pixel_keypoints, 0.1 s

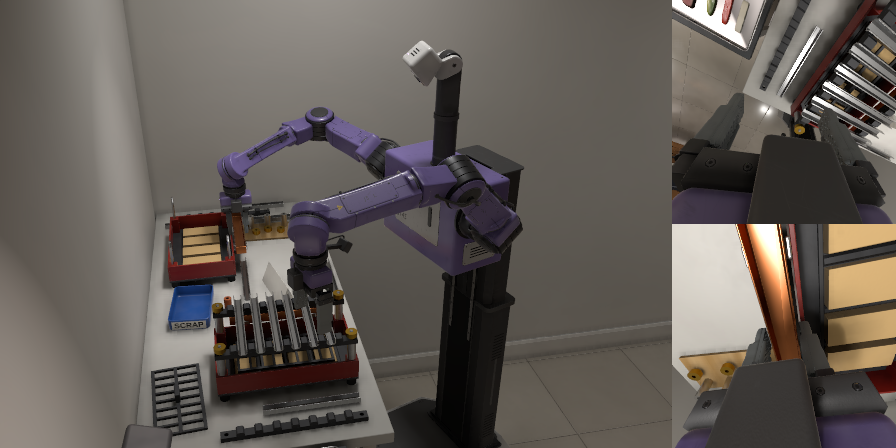R -306 15 2153, 1 89 46, -98 10 -17, 38. L -48 185 1408, 1 89 46, -49 -40 78, 94. Base. Camera 1975, -1 -89 -46

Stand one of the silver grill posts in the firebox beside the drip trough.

R399444497412495497391498497 L474558500 B500500500
